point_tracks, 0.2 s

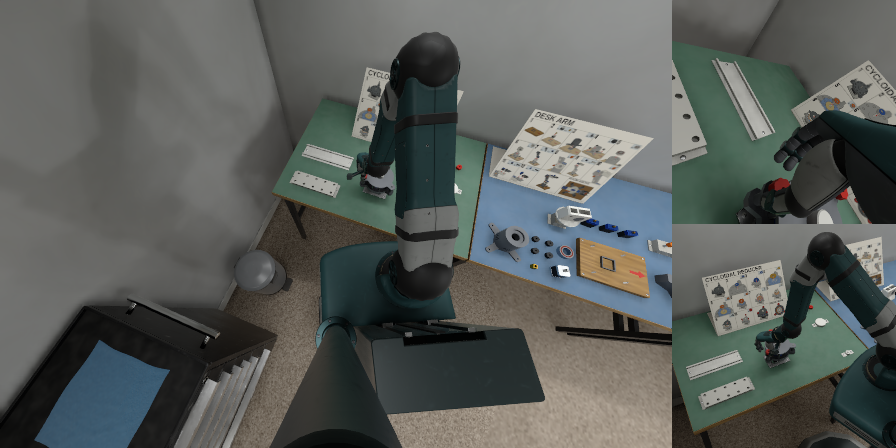R 104 -213 939, 0 36 93, -10 -93 36, 35, tips 12 18 125, 21 68 125, 4 69 125. Base. Camera 927, 0 -36 -93
0: (363.2, 153.4, 0.827)
1: (360.8, 177.7, 0.929)
2: (359.0, 166.5, 0.949)
3: (0.012, 0.018, 0.125)
4: (0.021, 0.068, 0.125)
5: (0.004, 0.069, 0.125)
base: (0.000, 0.000, 0.000)

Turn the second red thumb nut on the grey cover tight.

0: (362.1, 158.8, 0.818)
1: (359.8, 182.0, 0.921)
2: (358.0, 172.2, 0.939)
3: (0.017, 0.026, 0.124)
4: (0.021, 0.069, 0.125)
base: (0.000, 0.000, 0.001)
